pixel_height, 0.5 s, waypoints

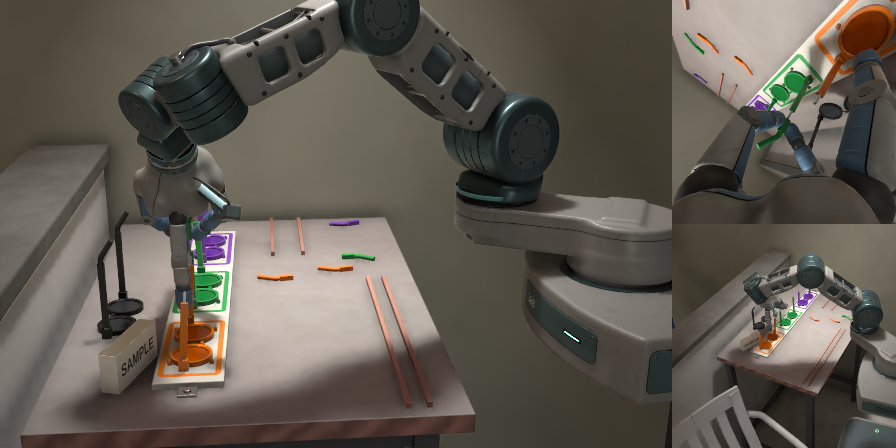R -200 370 1119, -3 79 61, -100 1 -5, 4, tips 0 -11 158, 111 0 148, 0 12 158, -111 0 148. Base. Camera 494, 0 31 95, 100 0 0

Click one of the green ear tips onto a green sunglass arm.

R188235116500500500496t500503498i501500500m500494497r499500500
